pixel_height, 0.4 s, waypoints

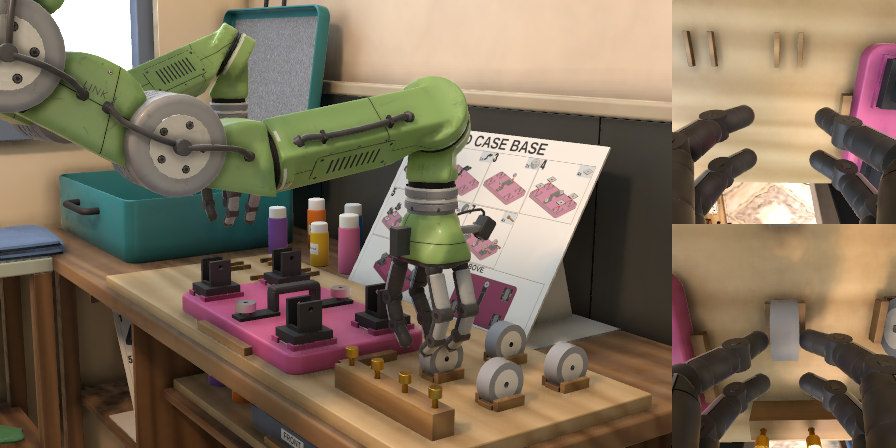R 107 335 1054, 0 100 0, 54 0 -84, 21, tips 18 -18 147, 18 19 147, -18 19 146, -18 -19 146. L -168 269 1492, 0 100 0, 53 0 -85, 43, tips 18 30 146, 18 -29 146, -18 -29 146, -18 29 146. Base. Camera 404, 0 19 98, 100 0 0

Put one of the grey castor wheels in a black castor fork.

R428337069500500500481t500505498i500492497m500493498r500508498 L230213135500500500501i500500500m500500500r500500500 B500500500
